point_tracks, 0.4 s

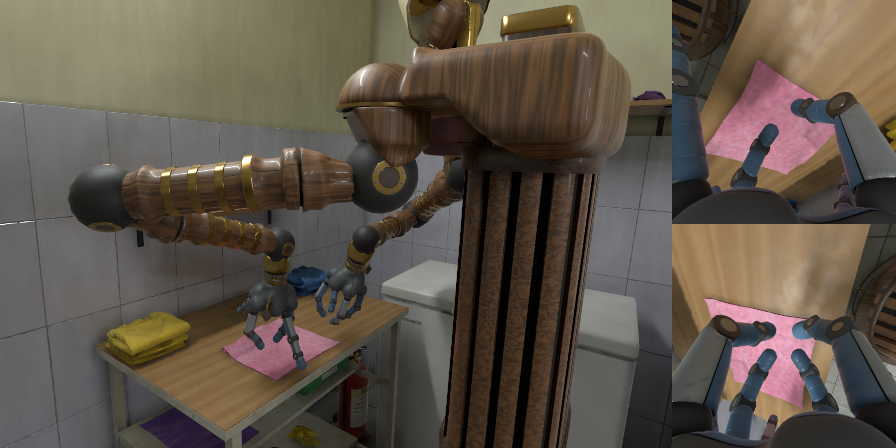R -10 284 1247, -35 86 38, 12 44 -89, 36, tips 0 -28 179, 28 0 179, 0 28 178, -28 0 179. L -181 314 1066, -14 94 32, -71 13 -69, 30, tips 0 26 179, 138 0 164, 0 -24 178, -144 0 159. Base. Camera 592, 3 -98 -17
0: (345.3, 282.5, 1.201)
1: (330.8, 307.1, 1.272)
2: (332.7, 318.5, 1.223)
3: (0.000, -0.028, 0.179)
4: (0.028, 0.000, 0.179)
5: (0.000, 0.028, 0.178)
6: (-0.028, 0.000, 0.179)
10: (272.0, 300.1, 1.028)
11: (260.3, 342.1, 1.049)
12: (275.7, 335.9, 1.084)
13: (0.000, 0.026, 0.179)
14: (0.138, 0.000, 0.164)
15: (0.000, -0.024, 0.178)
16: (-0.144, 0.000, 0.159)
base: (0.000, 0.000, 0.000)

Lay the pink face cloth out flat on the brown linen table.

10: (264.6, 297.6, 1.043)
11: (252.9, 338.4, 1.067)
12: (271.2, 334.2, 1.094)
13: (0.000, 0.027, 0.179)
14: (0.147, 0.000, 0.156)
15: (0.000, -0.026, 0.179)
16: (-0.146, 0.000, 0.157)
